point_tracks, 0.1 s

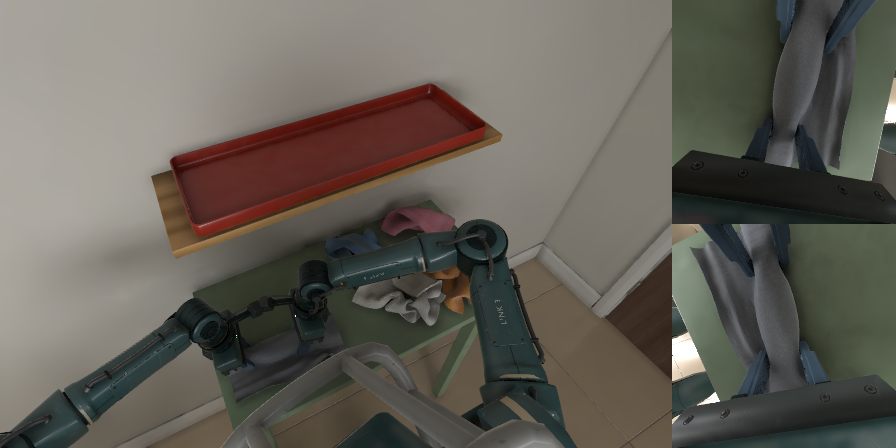R -82 256 869, -21 72 66, -34 -68 64, 40. L -193 285 847, 22 57 79, 33 72 -61, 32. Base. Camera 836, -1 -67 -75
0: (306.6, 307.2, 0.790)
1: (301.9, 350.8, 0.850)
2: (294.3, 327.1, 0.889)
10: (220.1, 336.4, 0.752)
11: (247.9, 366.7, 0.831)
12: (243.2, 344.2, 0.863)
base: (0.000, 0.000, 0.000)

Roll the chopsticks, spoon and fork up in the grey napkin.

0: (306.3, 306.8, 0.791)
1: (301.2, 349.2, 0.853)
2: (294.4, 327.9, 0.887)
10: (220.1, 336.3, 0.752)
11: (247.6, 365.5, 0.832)
12: (243.4, 345.1, 0.861)
